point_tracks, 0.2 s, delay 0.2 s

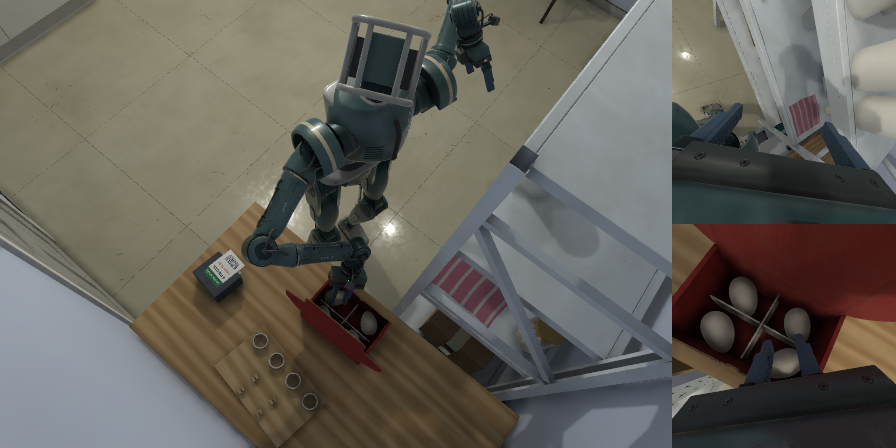R 9 242 1591, -27 79 54, -95 -14 -28, 30. L 416 -423 1438, 39 61 69, 28 64 -72, 110. Base. Camera 1671, 7 -38 -92
0: (348.8, 270.9, 1.525)
1: (345.4, 299.4, 1.598)
2: (330.4, 298.0, 1.583)
10: (470.3, 41.1, 1.355)
11: (490.2, 86.7, 1.391)
12: (468.3, 67.5, 1.485)
base: (0.000, 0.000, 0.000)

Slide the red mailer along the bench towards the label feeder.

0: (337.6, 269.8, 1.517)
1: (341.8, 296.4, 1.596)
2: (327.2, 299.9, 1.578)
10: (470.2, 41.0, 1.355)
11: (490.1, 86.5, 1.392)
12: (468.2, 67.4, 1.485)
